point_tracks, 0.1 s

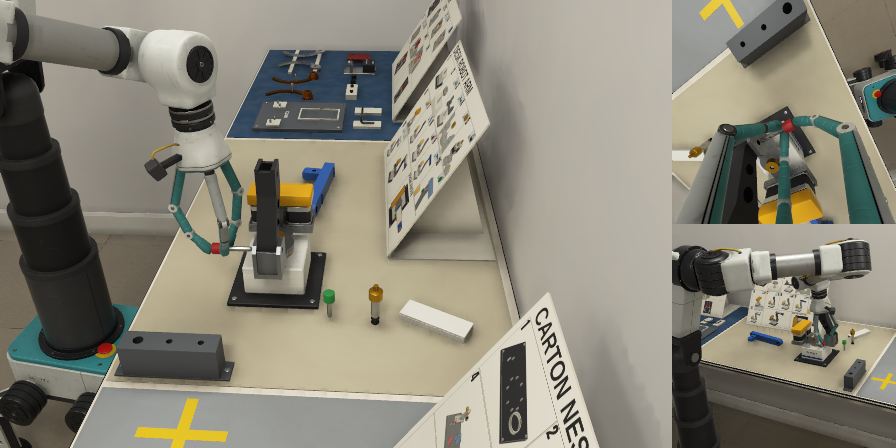R -175 34 997, 10 85 52, -41 -45 80, 14, tips 0 -9 199, 19 11 200, -8 6 200. Base. Camera 686, -1 -84 -55
0: (205.7, 176.2, 0.935)
1: (224.4, 250.4, 0.983)
2: (218.5, 239.9, 1.011)
3: (0.000, -0.009, 0.199)
4: (0.019, 0.011, 0.200)
5: (-0.008, 0.006, 0.200)
base: (0.000, 0.000, 0.000)

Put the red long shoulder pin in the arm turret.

0: (209.2, 176.2, 0.935)
1: (227.7, 248.0, 0.990)
2: (224.3, 241.9, 1.006)
3: (0.000, -0.003, 0.197)
4: (0.013, 0.006, 0.198)
5: (-0.003, 0.000, 0.198)
